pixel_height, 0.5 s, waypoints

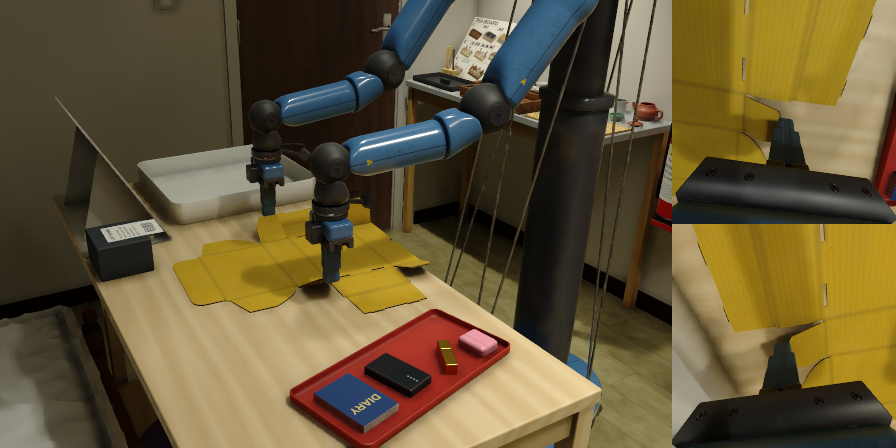R -158 611 1480, -1 100 1, 42 1 -91, 0. L -8 611 1155, 0 100 -1, 43 -1 -90, 0. Base. Camera 663, 0 40 92, 100 0 0

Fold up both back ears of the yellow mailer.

R274205079499500499501 L320252078501500500500 B500500500
